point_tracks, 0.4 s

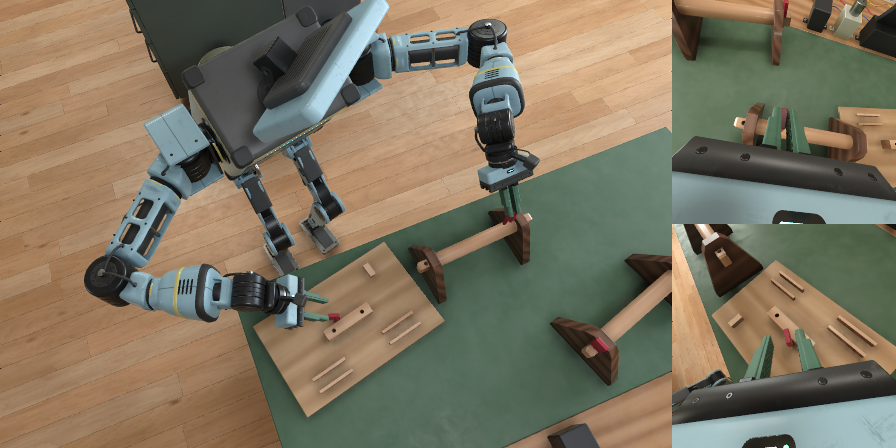R -32 201 1214, 73 27 62, 1 91 -41, 32. L 415 -33 1212, 31 87 39, -91 38 -14, 8. Base. Camera 1331, -4 -40 -91
0: (280.5, 299.3, 1.139)
1: (321.2, 297.6, 1.224)
2: (321.2, 319.2, 1.203)
10: (502.4, 162.2, 1.165)
11: (506.3, 211.2, 1.210)
12: (516.8, 206.6, 1.214)
base: (0.000, 0.000, 0.000)

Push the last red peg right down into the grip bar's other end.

0: (280.5, 299.7, 1.138)
1: (321.3, 298.0, 1.224)
2: (321.2, 319.6, 1.203)
10: (506.0, 160.6, 1.167)
11: (511.6, 208.8, 1.212)
12: (518.9, 205.5, 1.215)
